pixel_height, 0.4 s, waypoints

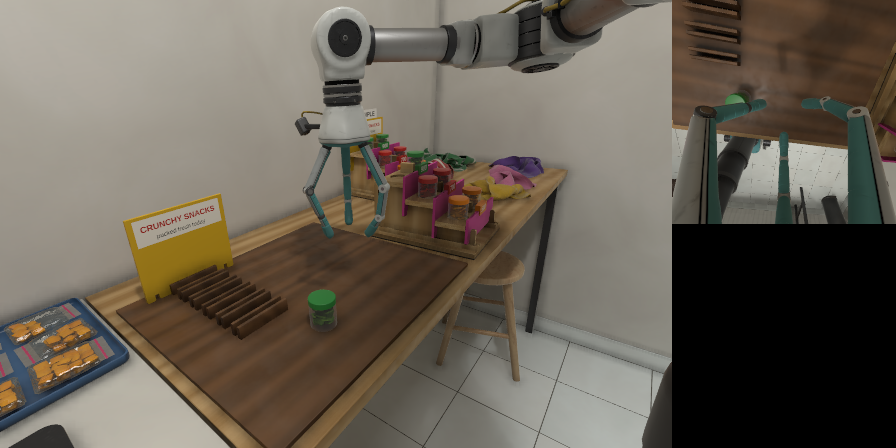R 10 230 577, 0 100 1, 88 -1 48, 62, tips 0 -37 200, 32 19 200, -32 18 200. Base. Camera 370, -2 36 93, 100 6 0

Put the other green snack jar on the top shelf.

R321270103499494500501t500500500i500500500m500500500
